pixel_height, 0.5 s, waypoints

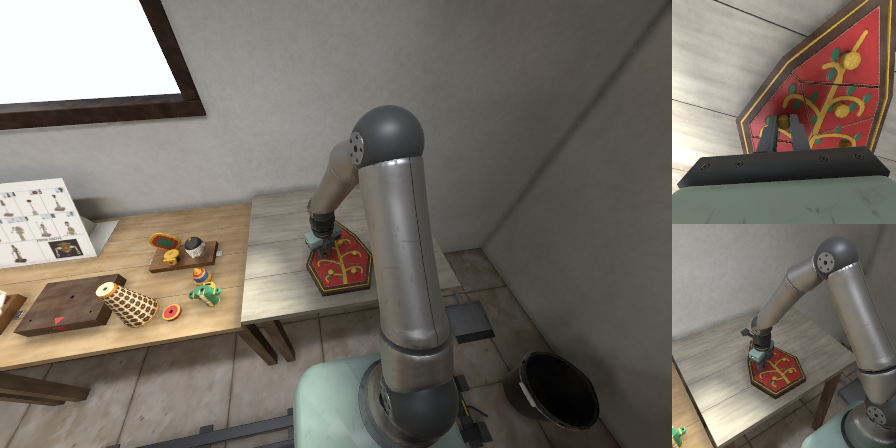R -41 691 476, 0 100 0, 84 0 54, 17. Camera 733, 0 75 66, 100 0 0

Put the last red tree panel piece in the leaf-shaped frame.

R323252042500500500521
